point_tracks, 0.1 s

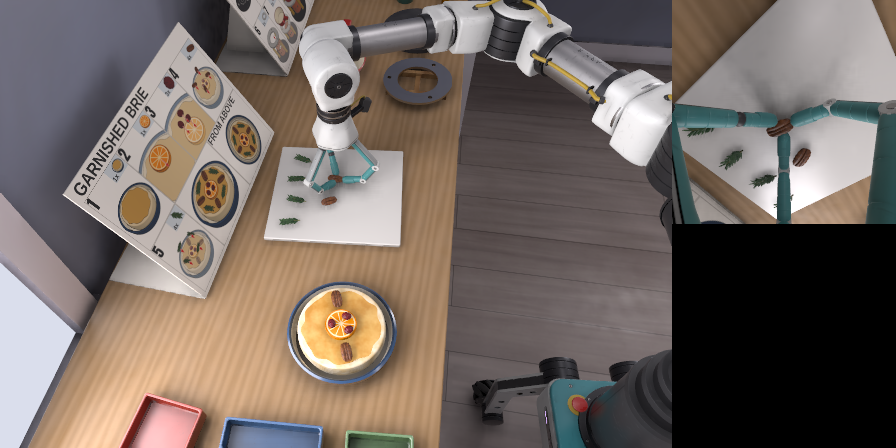R 5 -76 1096, 4 58 81, 28 77 -57, 18, tips 0 -15 166, 13 7 167, -13 8 167. Camera 841, -5 -58 -81
0: (335.1, 145.4, 0.999)
1: (335.1, 179.5, 1.107)
2: (340.2, 192.9, 1.085)
3: (0.000, -0.015, 0.166)
4: (0.013, 0.007, 0.167)
5: (-0.013, 0.008, 0.167)

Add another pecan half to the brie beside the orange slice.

0: (335.3, 136.3, 0.965)
1: (336.4, 175.2, 1.068)
2: (339.6, 183.4, 1.055)
3: (0.000, -0.014, 0.166)
4: (0.011, 0.006, 0.166)
5: (-0.010, 0.006, 0.166)
